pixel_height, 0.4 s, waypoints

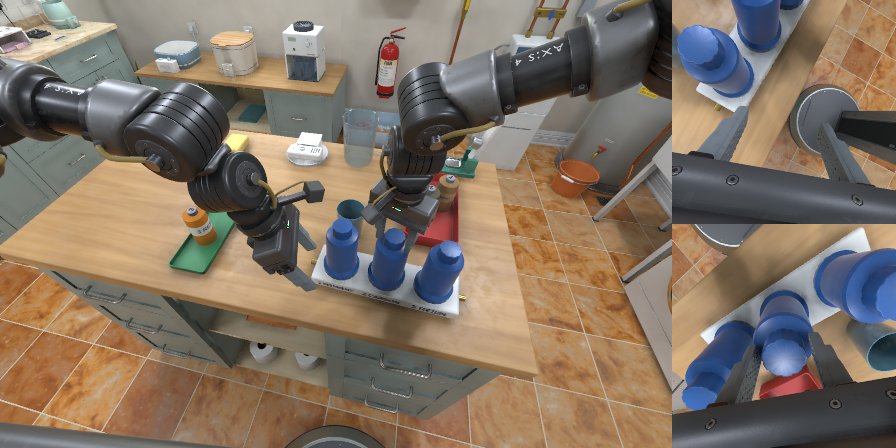R 116 459 361, 1 100 0, -82 0 57, 52. L -48 434 285, 42 91 1, 4 0 -100, 74. Base. Head 5 49. Camera 635, 0 75 66, 100 0 0

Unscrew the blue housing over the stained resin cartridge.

R393238176499387500500 L308263201 B500500500
